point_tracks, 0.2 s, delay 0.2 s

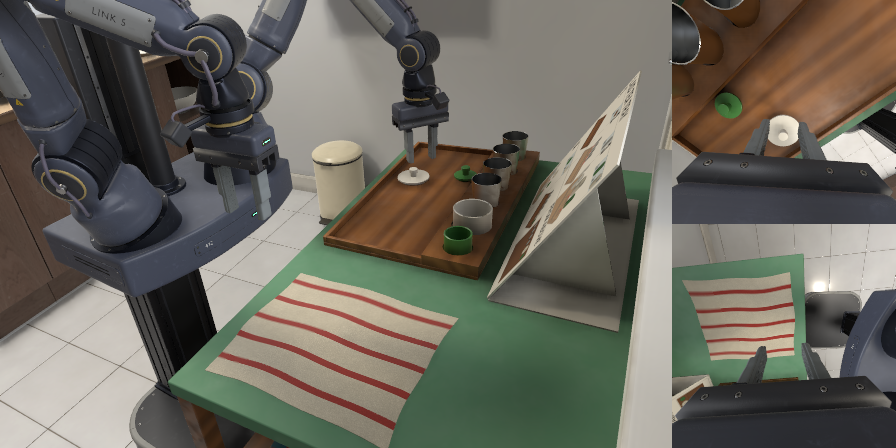R -128 -25 755, 9 85 51, -86 -19 47, 49. L 188 -153 1158, 11 86 50, -96 22 -17, 40. Base. Camera 571, -10 -85 -51
0: (229.5, 126.4, 0.694)
1: (265.3, 209.6, 0.739)
2: (227.5, 201.4, 0.771)
10: (418.8, 100.6, 1.098)
11: (407.3, 156.3, 1.153)
12: (432.8, 150.9, 1.163)
base: (0.000, 0.000, 0.000)

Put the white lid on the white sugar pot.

0: (229.6, 126.3, 0.694)
1: (265.4, 209.5, 0.739)
2: (227.5, 201.3, 0.771)
10: (410.1, 105.1, 1.148)
11: (399.4, 158.2, 1.204)
12: (423.9, 153.1, 1.214)
